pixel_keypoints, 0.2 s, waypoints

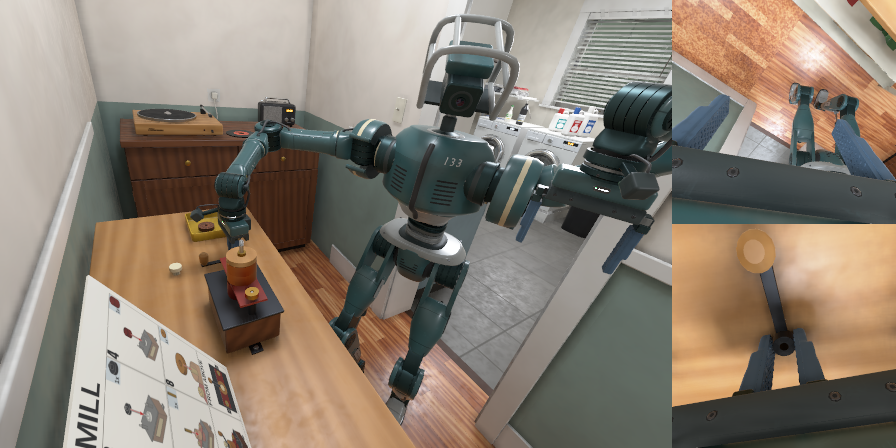R -287 85 855, -13 86 49, -57 -47 67, 21. L 361 39 481, -13 87 47, -82 -37 45, 110. Base. Camera 529, 13 -87 -47

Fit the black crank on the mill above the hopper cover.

R396482491399541500396535484 L766428500 B500500500
